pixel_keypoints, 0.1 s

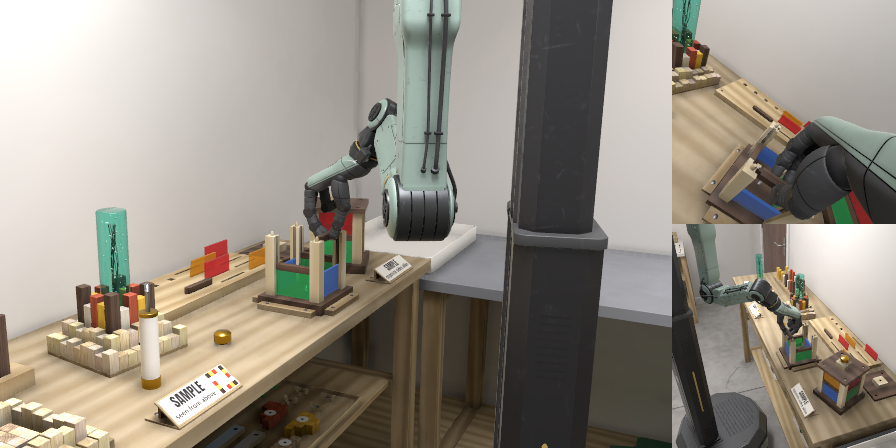R -19 13 1472, -3 98 22, -89 -12 44, 8, tips 19 42 148, 31 68 150, 8 69 149, -13 52 67. Base. Camera 467, 1 -98 -21

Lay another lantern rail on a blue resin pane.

R491431501494518502486516500t502517494i498491497m499493496r500500500 B500500500
